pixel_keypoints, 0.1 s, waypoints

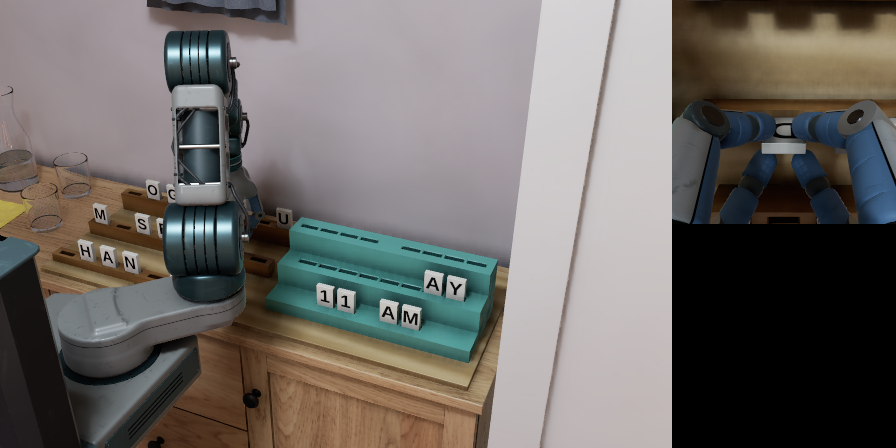R -210 25 1598, 1 86 51, -36 -47 81, 26, tips 0 -22 157, 22 0 157, 0 23 157, -22 0 158. Base. Camera 917, -1 -86 -51

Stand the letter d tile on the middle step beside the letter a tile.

R392441500400525502395512499t500504500i496500500m500496500r505500500 B501500500
